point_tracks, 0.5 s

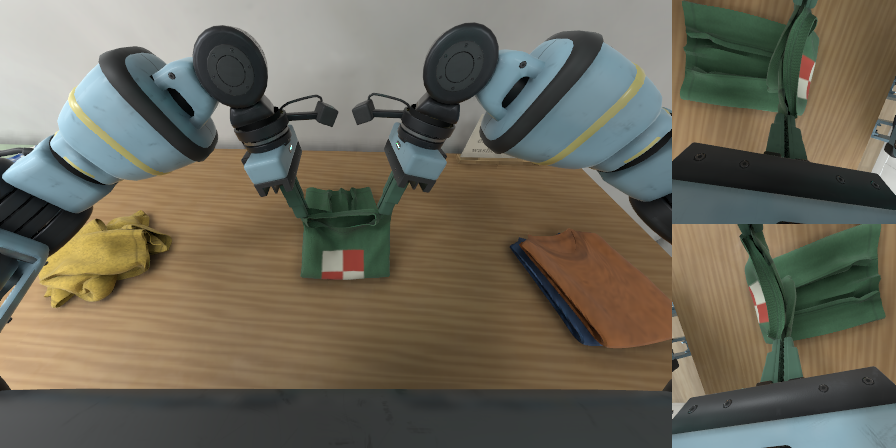R 87 -33 392, -23 70 67, -2 -69 72, 3. L -61 -27 387, 24 70 67, -1 69 -72, 3. Base. Head 0 52. Camera 1225, 0 -62 -79
0: (417.5, 138.7, 0.311)
1: (386.0, 208.7, 0.383)
2: (383.5, 200.2, 0.400)
10: (269.3, 141.9, 0.306)
11: (298.8, 211.8, 0.378)
12: (300.4, 203.3, 0.395)
base: (0.000, 0.000, 0.000)
head: (0.001, 0.906)

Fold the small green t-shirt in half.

0: (412.6, 132.1, 0.330)
1: (383.6, 200.1, 0.402)
2: (381.6, 193.7, 0.417)
10: (273.2, 135.0, 0.325)
11: (300.3, 203.9, 0.395)
12: (301.9, 195.8, 0.413)
head: (0.004, 0.906)
